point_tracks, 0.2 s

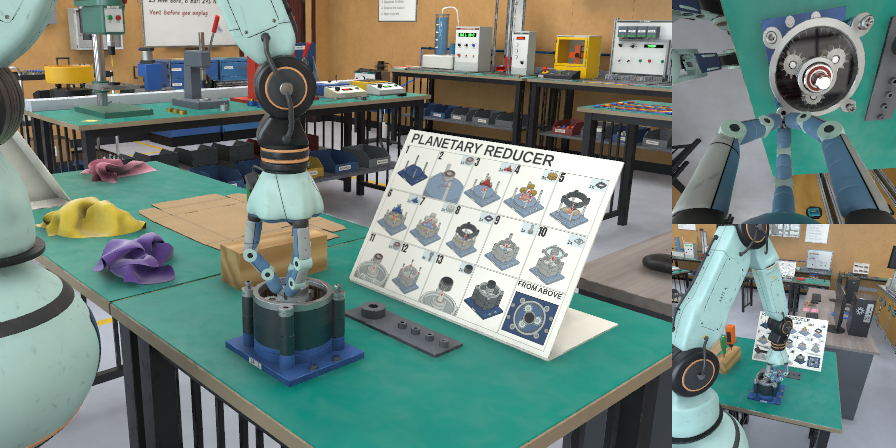R -65 75 913, -1 96 27, 100 0 5, 7, tips 0 -12 146, 9 5 147, -10 6 147. Base. Camera 452, 0 -96 -27
0: (284.2, 191.0, 0.881)
1: (274.9, 281.2, 0.913)
2: (295.4, 281.0, 0.914)
3: (0.000, -0.012, 0.146)
4: (0.009, 0.005, 0.147)
5: (-0.010, 0.006, 0.147)
base: (0.000, 0.000, 0.000)

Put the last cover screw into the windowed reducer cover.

0: (284.3, 194.5, 0.882)
1: (277.5, 284.5, 0.914)
2: (292.9, 284.3, 0.915)
3: (0.000, -0.008, 0.144)
4: (0.004, 0.002, 0.144)
5: (-0.005, 0.002, 0.144)
